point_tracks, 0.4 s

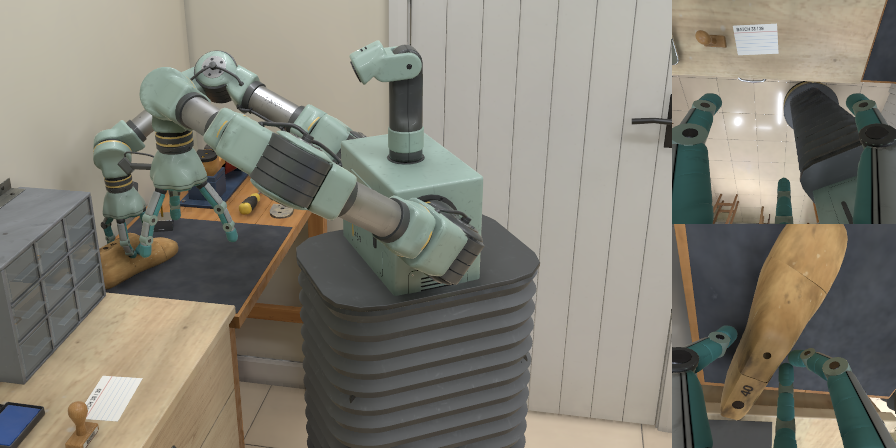R -459 57 2094, 9 91 41, 84 15 -53, 45, tips 0 -65 146, 9 9 146, -10 9 147. L -254 13 1556, 3 90 43, -33 -39 86, 142, tips 0 82 147, 71 -41 147, -71 -41 147. Base. Camera 1001, -3 -90 -43
0: (121.6, 199.6, 2.045)
1: (121.3, 246.1, 2.111)
2: (142.0, 250.9, 2.077)
3: (0.000, -0.065, 0.146)
4: (0.009, 0.009, 0.146)
5: (-0.010, 0.009, 0.147)
10: (176.2, 164.0, 1.505)
11: (174.5, 212.1, 1.626)
12: (193.2, 251.0, 1.487)
13: (0.000, 0.082, 0.147)
14: (0.071, -0.041, 0.147)
15: (-0.071, -0.041, 0.147)
base: (0.000, 0.000, 0.000)

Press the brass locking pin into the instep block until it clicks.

0: (124.4, 170.5, 2.054)
1: (124.0, 216.7, 2.125)
2: (143.2, 223.3, 2.081)
3: (0.000, -0.047, 0.146)
4: (0.022, 0.013, 0.146)
5: (-0.023, 0.013, 0.147)
10: (176.5, 164.0, 1.505)
11: (174.7, 212.1, 1.625)
12: (193.3, 251.1, 1.487)
